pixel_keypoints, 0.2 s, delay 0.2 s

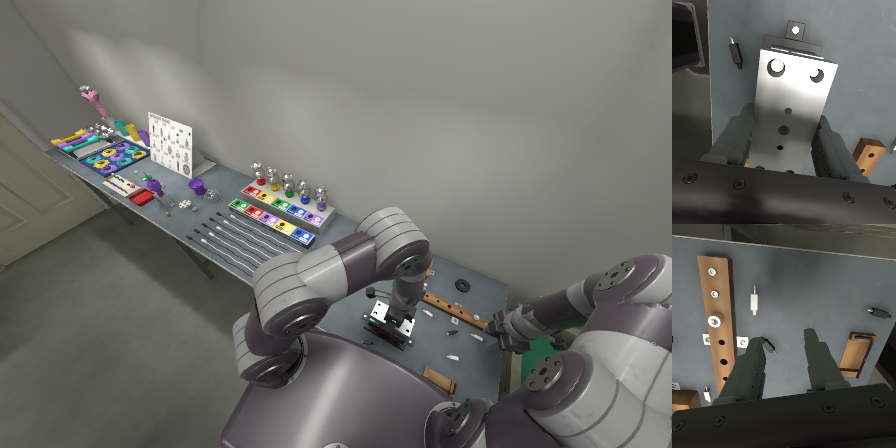R 466 349 672, -1 65 76, -25 74 -63, 42. L 183 305 727, 0 65 76, 50 -66 56, 58. Base. Camera 867, 0 -65 -76

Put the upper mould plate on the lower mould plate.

R677654500651656500655689500 L562618510558626505550654513 B500500500
